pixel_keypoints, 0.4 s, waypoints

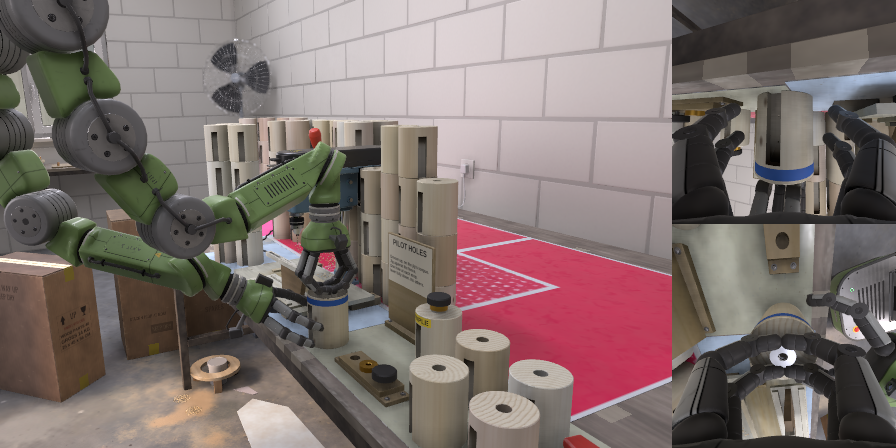R -18 137 1062, 2 98 22, -91 11 -40, 0, tips 18 -9 130, 18 5 130, -18 6 131, -18 -7 131. L -55 197 1068, 87 43 25, -17 -22 96, 98, tips 19 57 146, 18 -57 147, -18 -57 147, -18 57 147. Base. Camera 466, -2 -98 -22

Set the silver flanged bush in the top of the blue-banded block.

R488514500495599501484602499t500498499i500502499m500502499r500498499 L418610500469627502476664497t500500500i500500500m500500500r500501500 B500500500
